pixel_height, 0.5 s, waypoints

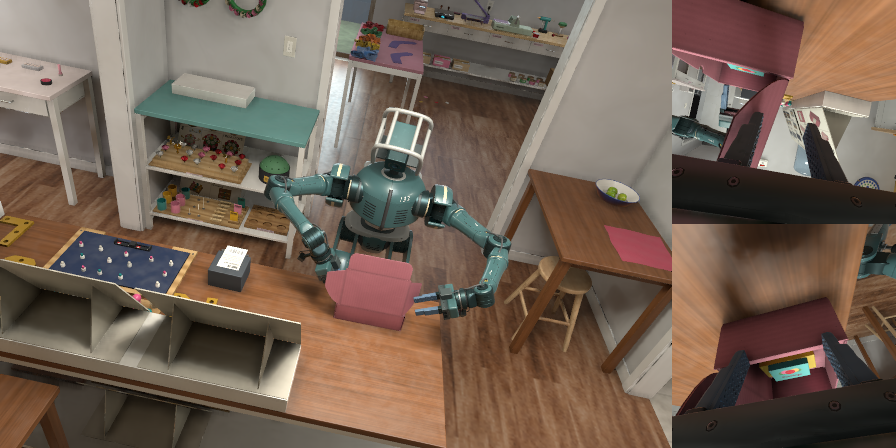R 185 1155 1203, 51 86 -8, 17 -1 99, 81. L 442 1095 1086, -91 42 5, -6 -1 -100, 46. Base. Camera 1233, 9 59 80, 99 -16 0

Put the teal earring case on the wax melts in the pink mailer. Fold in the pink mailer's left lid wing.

R336285070499500502501 L400299137500513500490 B500500500
